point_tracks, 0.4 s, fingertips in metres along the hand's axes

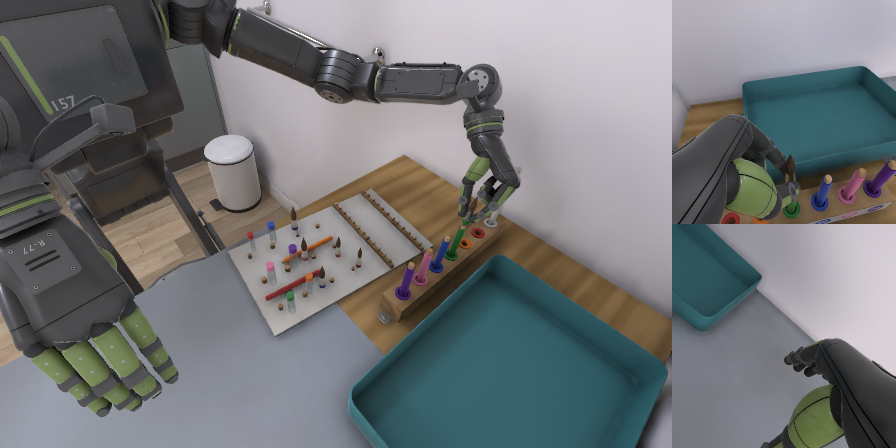R -202 111 337, -2 69 73, 70 53 -48, 96, tips 15 -12 123, 21 106 124, 4 106 125, -13 107 122, -28 104 102. L 238 -18 592, -42 85 32, -71 -53 47, 0, tips 15 -36 124, 16 -56 125, 7 -45 63, -10 -43 56, -22 -42 51. Base. Camera 570, 2 -69 -73
0: (68.3, 260.8, 0.250)
1: (112.3, 296.5, 0.365)
2: (160.5, 376.0, 0.309)
3 thumb: (0.015, -0.012, 0.123)
4 index: (0.021, 0.106, 0.124)
5 middle: (0.004, 0.106, 0.125)
6 ring: (-0.013, 0.107, 0.122)
7 little: (-0.028, 0.104, 0.102)
10: (509.5, 150.2, 0.553)
11: (464.6, 209.7, 0.596)
12: (474.7, 215.5, 0.587)
13 thumb: (0.015, -0.036, 0.124)
14 index: (0.016, -0.056, 0.125)
15 middle: (0.007, -0.045, 0.063)
16 ring: (-0.010, -0.043, 0.056)
17 little: (-0.022, -0.042, 0.051)
base: (0.000, 0.000, 0.000)

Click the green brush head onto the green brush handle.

0: (68.1, 261.1, 0.250)
1: (112.2, 296.7, 0.365)
2: (160.4, 376.2, 0.309)
10: (506.7, 150.2, 0.555)
11: (463.6, 210.5, 0.597)
12: (473.9, 216.0, 0.587)
13 thumb: (0.016, -0.047, 0.121)
14 index: (0.018, -0.046, 0.122)
15 middle: (0.007, -0.045, 0.062)
16 ring: (-0.011, -0.042, 0.056)
